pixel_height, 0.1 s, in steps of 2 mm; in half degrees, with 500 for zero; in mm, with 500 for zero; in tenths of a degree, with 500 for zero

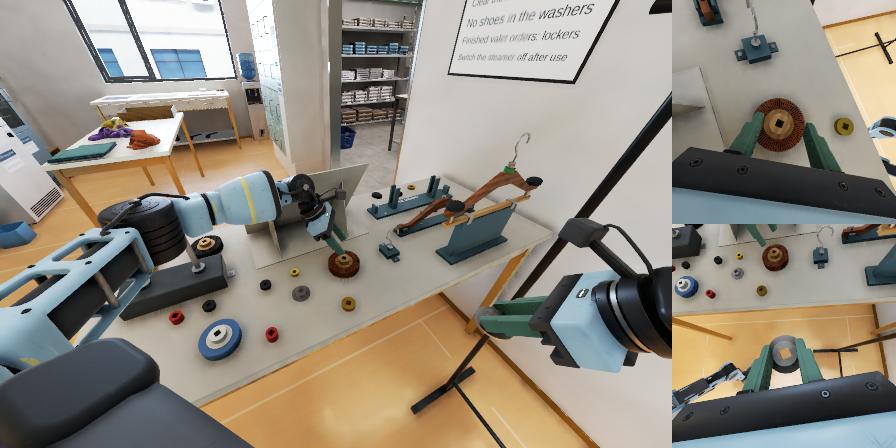R 236 300 180, -33 82 48, 82 -1 58, 31. L 15 443 497, 55 83 -6, -11 -1 -99, 54. Base. Camera 1320, 0 60 80, 100 0 0

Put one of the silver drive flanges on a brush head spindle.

R498315510500500500489 L342245433500496497500
